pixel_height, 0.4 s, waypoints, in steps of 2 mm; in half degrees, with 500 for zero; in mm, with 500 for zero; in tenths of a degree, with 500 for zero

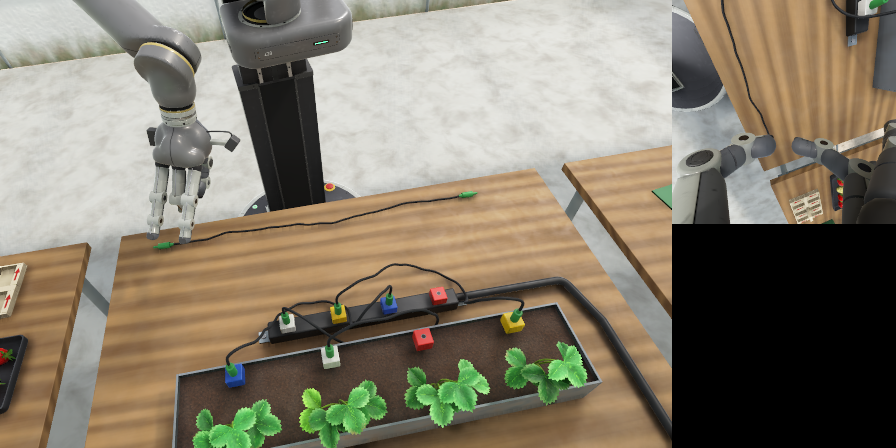R -315 632 585, -9 97 -21, -11 -22 -97, 18, tips 0 -22 158, 30 124 157, 0 20 160, -30 122 160. Base. Camera 1621, -4 78 63, 100 5 0

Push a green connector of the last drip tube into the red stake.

R156217465516476524499t500500500i500500500m500500500r500503497 B500500500
